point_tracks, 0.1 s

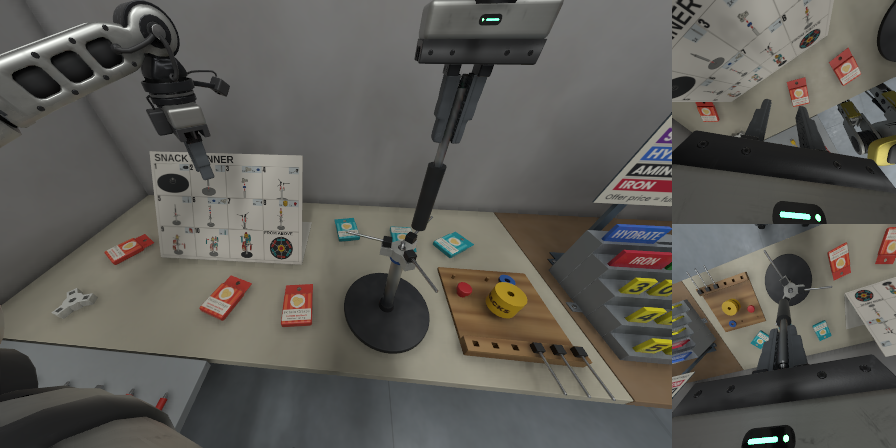R 145 -120 291, 0 76 64, -99 -10 12, 12. L -266 -111 449, 0 77 64, 64 49 -59, 36. Base. Head 20 40. Camera 506, 0 -77 -64
0: (486.4, 0.8, 0.213)
1: (459.4, 131.2, 0.289)
2: (433.8, 130.0, 0.293)
10: (175.1, 101.0, 0.372)
11: (206.6, 172.8, 0.433)
12: (198.3, 163.1, 0.465)
base: (0.000, 0.000, 0.000)
head: (0.348, 0.700)

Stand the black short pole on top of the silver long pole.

0: (460.4, -0.3, 0.215)
1: (434.5, 129.2, 0.292)
2: (419.1, 129.0, 0.292)
10: (175.2, 100.8, 0.372)
11: (206.7, 172.7, 0.433)
12: (198.4, 163.0, 0.465)
